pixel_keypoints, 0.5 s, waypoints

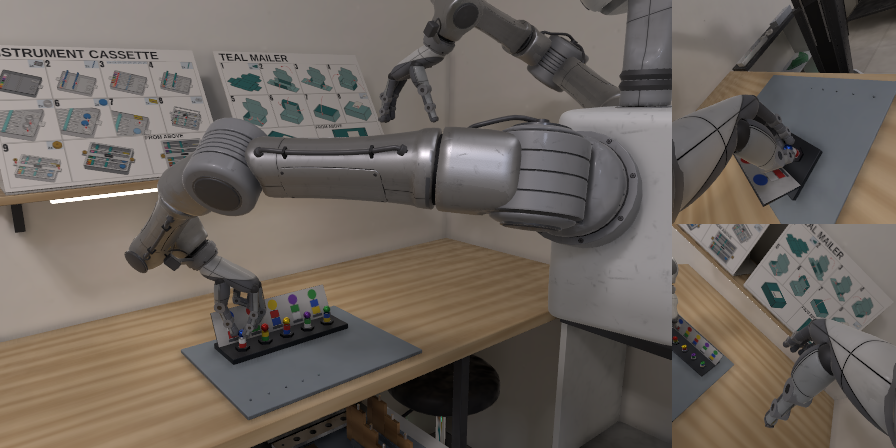R 151 -229 1161, 3 97 23, -73 -14 67, 104, tips 9 -10 133, 25 112 135, 7 113 135, -11 113 131. L -184 202 1060, 2 97 23, -99 5 -10, 6, tips 17 -39 134, 26 -61 135, 7 -61 135, -11 -47 60. Base. Camera 497, -2 -97 -23

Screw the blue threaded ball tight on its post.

R570250500594338500547338500t500500500 L401567500398658494413652506t500503500i500497500m500497500r500501500 B500500500
